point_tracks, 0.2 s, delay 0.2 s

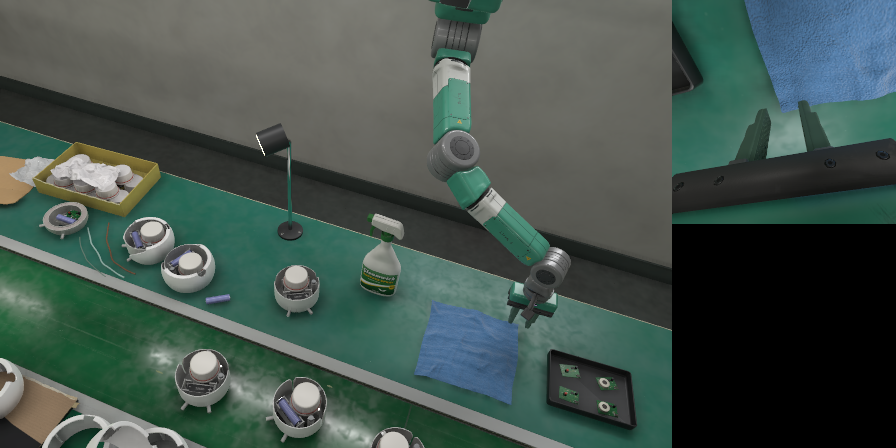R 490 257 1331, -6 70 71, -95 -27 18, 33. Base. Camera 1140, 6 -70 -71
0: (534.5, 292.7, 1.245)
1: (529.2, 322.7, 1.326)
2: (508.9, 316.6, 1.336)
base: (0.000, 0.000, 0.000)

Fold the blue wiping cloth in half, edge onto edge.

0: (530.2, 300.3, 1.264)
1: (525.2, 329.4, 1.345)
2: (505.2, 323.4, 1.354)
